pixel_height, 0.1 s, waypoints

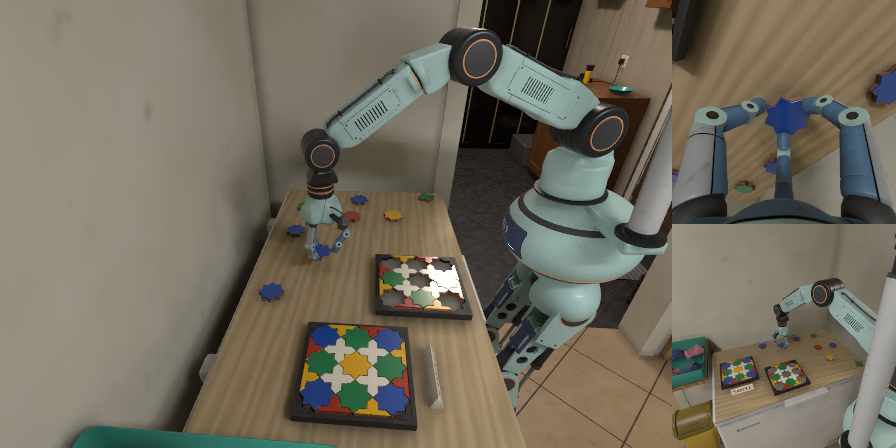R -39 525 742, -1 100 0, -100 -1 -6, 46, tips 0 -30 146, 27 16 147, -27 15 146. Base. Camera 591, -1 52 85, 100 1 0

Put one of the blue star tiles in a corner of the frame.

R352248069500498499485t500504499i494496498m505498499 B500500500
